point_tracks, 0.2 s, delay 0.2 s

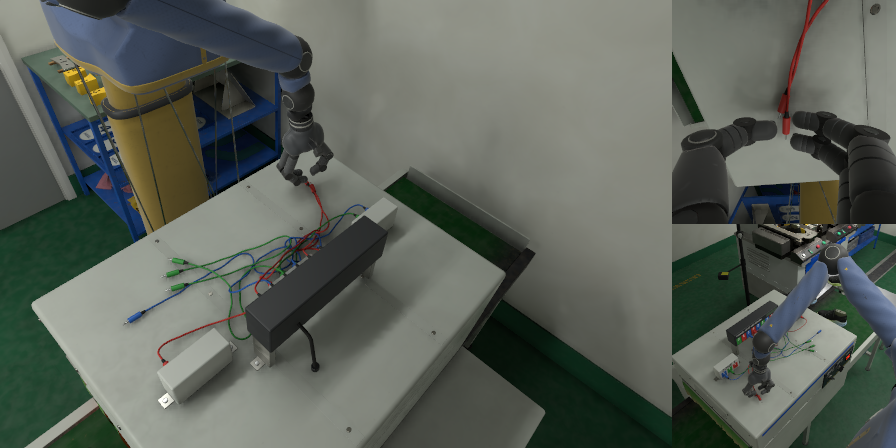R -78 -135 1253, 4 63 78, -87 40 -29, 16, tips 0 -20 159, 15 19 160, -15 19 160. Base. Camera 887, 9 -66 -74
0: (302.9, 141.3, 1.160)
1: (312.6, 172.1, 1.258)
2: (301.2, 176.9, 1.248)
3: (0.000, -0.020, 0.159)
4: (0.015, 0.019, 0.160)
5: (-0.015, 0.019, 0.160)
base: (0.000, 0.000, 0.000)

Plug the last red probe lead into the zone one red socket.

0: (302.7, 145.7, 1.176)
1: (310.3, 177.2, 1.272)
2: (301.2, 181.0, 1.263)
3: (0.000, -0.017, 0.159)
4: (0.015, 0.014, 0.160)
5: (-0.015, 0.015, 0.160)
